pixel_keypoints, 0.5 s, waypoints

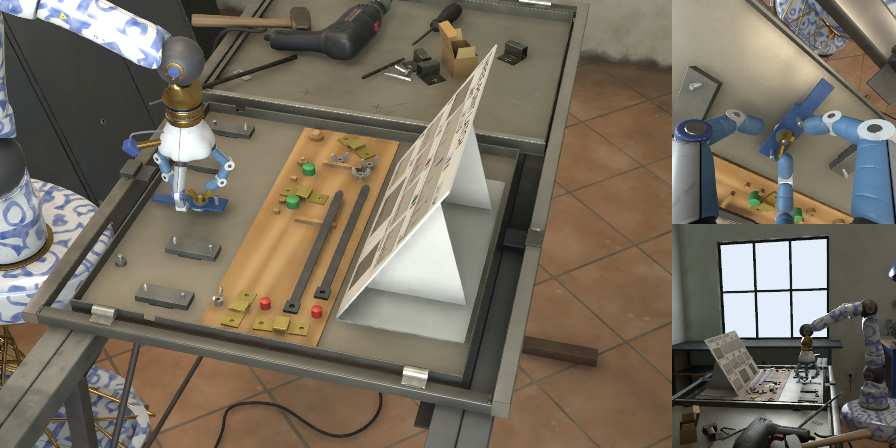R -241 -48 1858, -1 80 60, 16 -59 79, 48, tips 0 -32 132, 27 16 133, -27 18 133. Base. Camera 2024, 1 -80 -61

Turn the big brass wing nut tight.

R366356509366463510375431507t500500501i500500500m500498500 B500500500
